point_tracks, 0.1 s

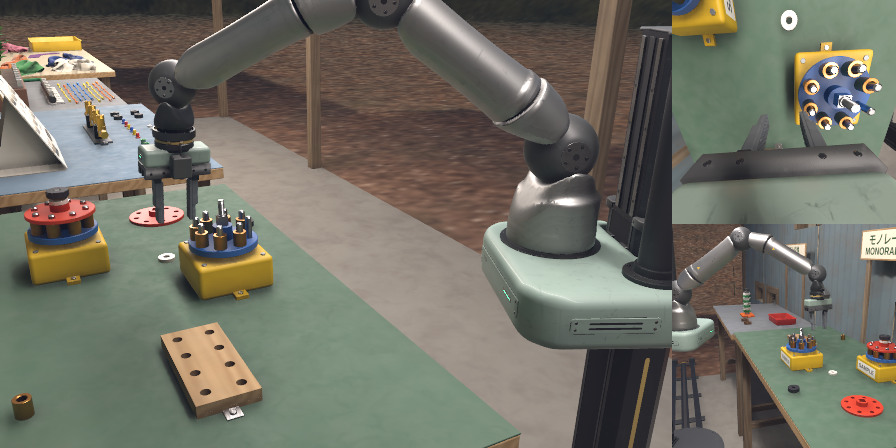R -279 -18 1114, -8 92 38, 87 -13 48, 44. Base. Camera 527, 0 -94 -35
0: (173.4, 145.5, 1.069)
1: (156.3, 214.6, 1.099)
2: (192.6, 210.2, 1.130)
base: (0.000, 0.000, 0.000)

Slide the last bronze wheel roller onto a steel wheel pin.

0: (161.9, 151.6, 1.030)
1: (141.3, 223.0, 1.055)
2: (177.3, 217.7, 1.094)
